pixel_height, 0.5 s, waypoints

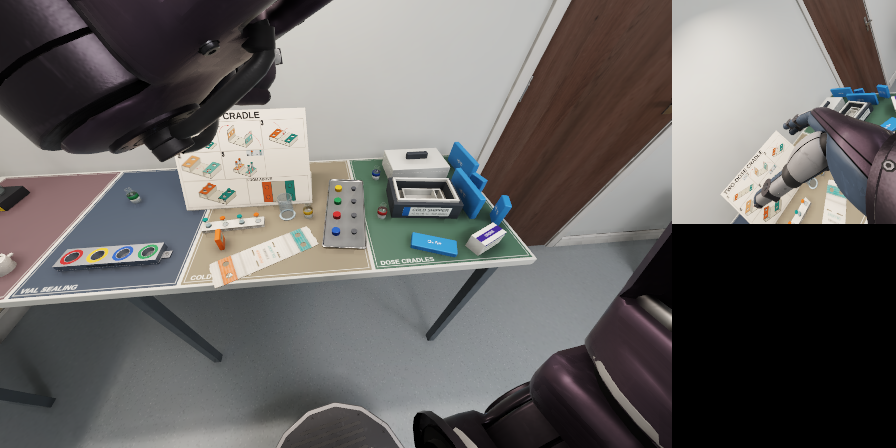R -126 54 292, -65 24 72, 76 12 64, 81, tips 13 -11 103, 20 89 104, 5 90 105, -9 34 60, -18 33 53. Base. Camera 551, 0 72 69, 100 0 0

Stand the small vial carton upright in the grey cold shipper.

R219065484489500503500t500500500i500500500m500500500r500500496l500500497
